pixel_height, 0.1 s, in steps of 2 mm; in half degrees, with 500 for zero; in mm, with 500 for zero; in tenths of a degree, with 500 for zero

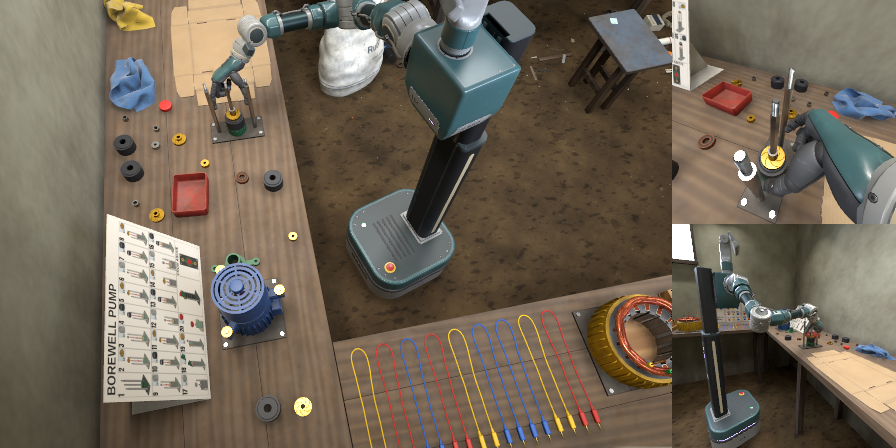R -294 1119 943, 11 87 -49, -98 1 -21, 56, tips 15 -2 124, 15 95 125, 6 44 74, -10 40 66, -21 40 59. Base. Camera 2036, 2 90 43, 100 -3 0

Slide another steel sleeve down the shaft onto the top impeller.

R225094464500506500506t500496500i500501500m500500500r500500500l500500500 B500500500
